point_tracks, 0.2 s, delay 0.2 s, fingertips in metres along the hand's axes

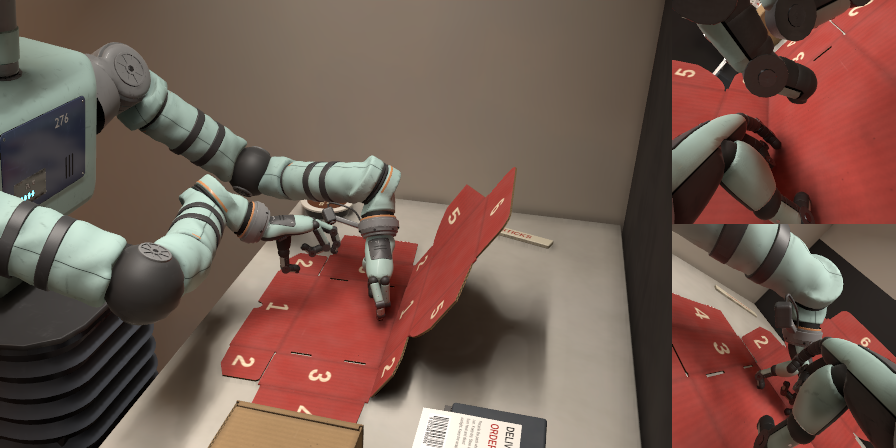R -32 61 1229, 42 78 47, 90 -44 -6, 36, tips 13 6 95, 13 73 95, 5 37 62. L 64 135 1230, 1 90 43, -13 -42 90, 37, tips 13 -5 94, 13 -73 96, 5 -36 62. Base. Camera 1467, 0 -90 -44
0: (282.0, 201.5, 1.173)
1: (299.8, 268.4, 1.231)
2: (331.1, 253.0, 1.227)
3 thumb: (0.013, 0.006, 0.095)
4 index: (0.013, 0.073, 0.095)
5 middle: (0.005, 0.037, 0.062)
10: (375.9, 240.4, 1.179)
11: (372.0, 298.0, 1.256)
12: (378.2, 316.4, 1.205)
13 thumb: (0.013, -0.005, 0.094)
14 index: (0.013, -0.073, 0.096)
15 middle: (0.005, -0.036, 0.062)
base: (0.000, 0.000, 0.000)

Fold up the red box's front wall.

0: (252.0, 211.5, 1.208)
1: (260.2, 278.5, 1.263)
2: (292.3, 268.5, 1.261)
5 middle: (0.005, 0.036, 0.061)
10: (375.9, 246.1, 1.186)
11: (371.6, 303.9, 1.261)
12: (377.6, 321.8, 1.211)
13 thumb: (0.014, -0.006, 0.097)
15 middle: (0.005, -0.036, 0.063)
